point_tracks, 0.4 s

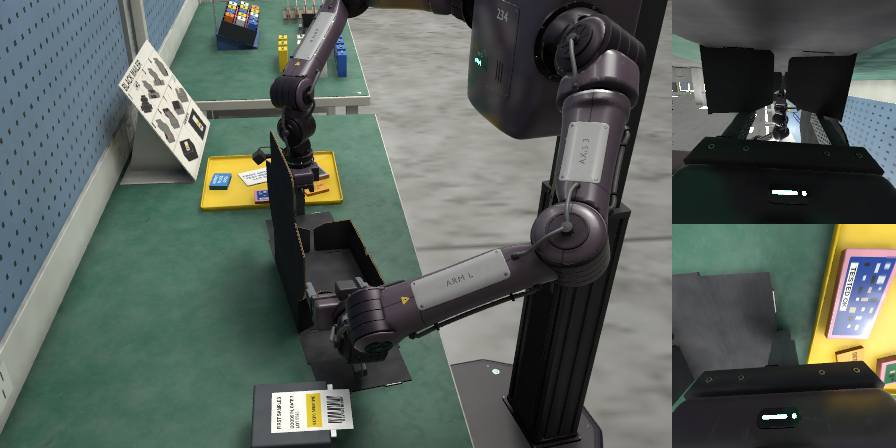R -84 -33 1584, 1 85 52, -25 -50 83, 0. L -2 113 1215, -21 -30 93, -98 9 -19, 80. Base. Camera 806, -1 -86 -52
0: (297.0, 162.6, 1.521)
1: (299.8, 211.0, 1.575)
2: (298.1, 206.9, 1.592)
10: (349.2, 314.6, 1.103)
11: (306.2, 289.3, 1.205)
12: (360.8, 283.2, 1.224)
base: (0.000, 0.000, 0.000)

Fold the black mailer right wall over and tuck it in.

0: (296.6, 152.8, 1.507)
1: (300.0, 203.2, 1.554)
2: (298.2, 199.5, 1.571)
10: (350.4, 318.3, 1.107)
11: (308.1, 294.6, 1.211)
12: (362.3, 287.1, 1.229)
